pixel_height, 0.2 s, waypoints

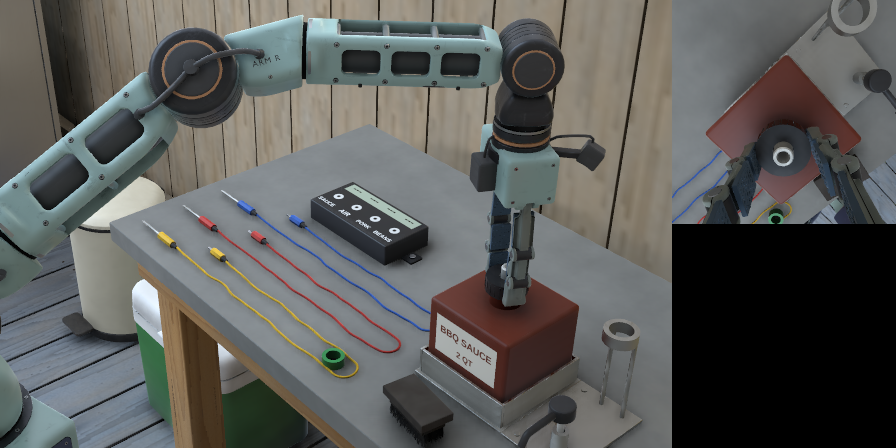R 202 717 1033, 0 100 0, 20 1 -98, 50. Base. Camera 879, 0 53 85, 100 0 0

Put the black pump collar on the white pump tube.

R506274161500552500494 B500500500
